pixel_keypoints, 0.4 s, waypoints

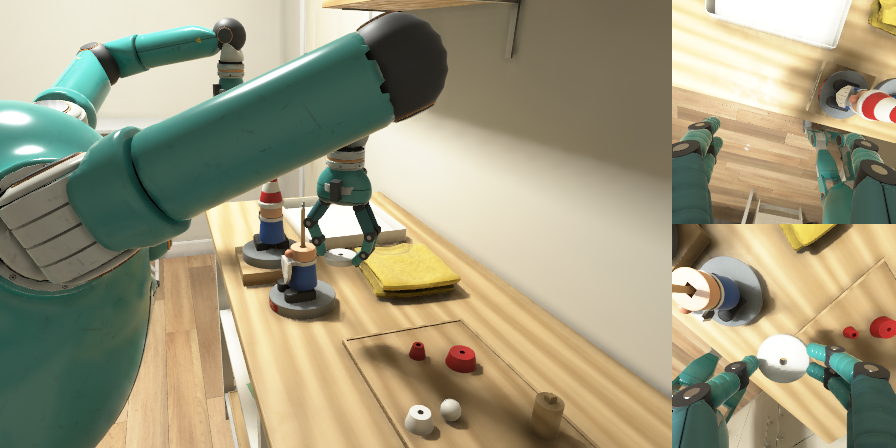R 9 46 823, -4 93 35, 93 16 -33, 49, tips 0 -35 145, 12 31 146, -12 31 146. L -239 -192 1152, -3 93 36, 52 32 -80, 126, tips 0 75 145, 12 -74 147, -12 -74 147. Base. Camera 499, 3 -93 -35

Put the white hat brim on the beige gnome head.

R472359533456459528484466533t500516497i500489498m500488497 L396298500
